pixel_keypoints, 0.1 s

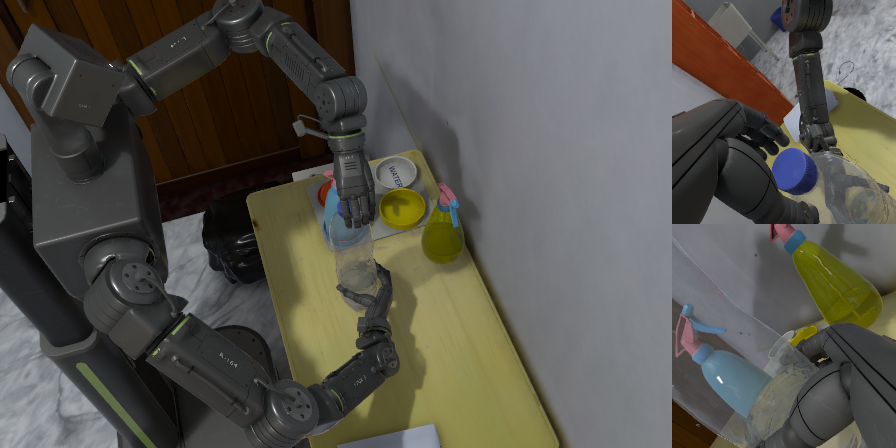R 48 106 1501, -60 -59 55, 80 -51 33, 76, tips 11 -9 103, 18 80 107, 3 78 106, -11 79 103, -23 89 85. L 23 -29 1303, 8 59 80, -14 -79 59, 56, tips 12 -5 105, 17 -73 106, 3 -74 105, -10 -74 103, -23 -76 91. Base. Camera 2083, -8 -58 -81

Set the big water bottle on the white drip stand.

R559631500507590501537560498t500517502i500486502m500492500r500494500l500500500 L507410500508453499515498501t500500500i500499500m500500500r499499500l500500500 B500500500
